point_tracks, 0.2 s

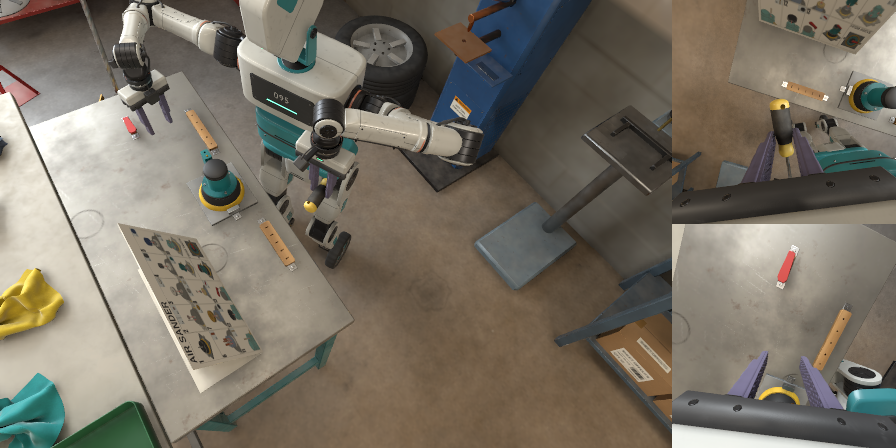R -558 -315 1281, -7 48 88, 65 -64 40, 58. L -36 -90 1035, -9 46 88, -87 -47 16, 32. Base. Camera 1203, 8 -46 -88
0: (145.7, 94.7, 1.176)
1: (148.1, 130.1, 1.266)
2: (168.5, 116.7, 1.297)
10: (323.6, 159.5, 0.929)
11: (312.0, 183.1, 1.039)
12: (329.5, 192.3, 1.031)
base: (0.000, 0.000, 0.000)

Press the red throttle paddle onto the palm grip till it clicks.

0: (133.1, 88.0, 1.200)
1: (136.2, 121.9, 1.291)
2: (156.1, 110.6, 1.320)
10: (323.6, 159.3, 0.929)
11: (317.4, 185.9, 1.036)
12: (324.2, 189.4, 1.033)
base: (0.000, 0.000, -0.001)
